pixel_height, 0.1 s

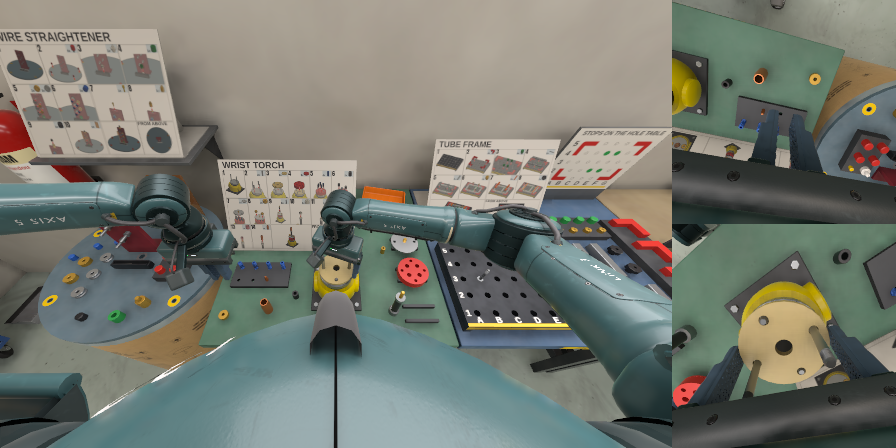R 1 521 306, -3 100 -3, -93 -1 36, 92. L -244 426 234, 0 100 0, -100 0 -1, 14. Base. Head 0 49. Camera 644, 0 75 66, 100 0 0

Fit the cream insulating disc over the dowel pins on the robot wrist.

R335268115500500500490 L220272218 B500500500 E500500
